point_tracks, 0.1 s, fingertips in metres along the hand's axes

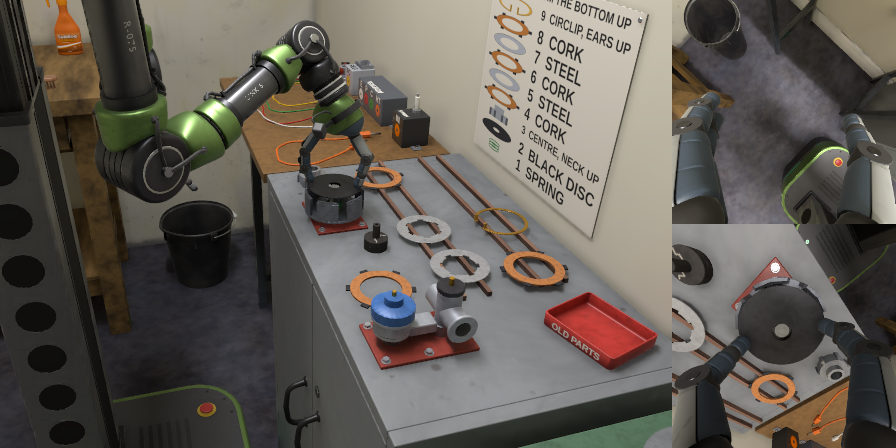R -2 -88 1183, -5 86 51, -94 -22 27, 84, tips 0 -46 146, 12 44 149, -12 66 147. L -434 -123 1715, 21 56 80, 82 34 -45, 126, tips 0 75 145, 12 -74 147, -12 -74 147. Base. Camera 1500, 2 -86 -50
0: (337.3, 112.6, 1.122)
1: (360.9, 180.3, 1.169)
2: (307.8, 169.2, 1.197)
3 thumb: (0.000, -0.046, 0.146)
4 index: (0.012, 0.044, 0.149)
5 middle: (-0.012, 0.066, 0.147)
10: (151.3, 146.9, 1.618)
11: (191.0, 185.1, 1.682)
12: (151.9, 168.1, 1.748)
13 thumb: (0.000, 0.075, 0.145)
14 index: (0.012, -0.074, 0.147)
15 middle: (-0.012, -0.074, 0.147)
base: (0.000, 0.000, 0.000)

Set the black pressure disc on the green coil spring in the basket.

0: (337.1, 118.3, 1.127)
1: (356.6, 184.6, 1.176)
2: (311.5, 175.2, 1.200)
3 thumb: (0.000, -0.038, 0.146)
4 index: (0.012, 0.029, 0.148)
5 middle: (-0.012, 0.066, 0.146)
10: (151.3, 146.9, 1.618)
11: (191.1, 185.1, 1.682)
12: (151.9, 168.1, 1.748)
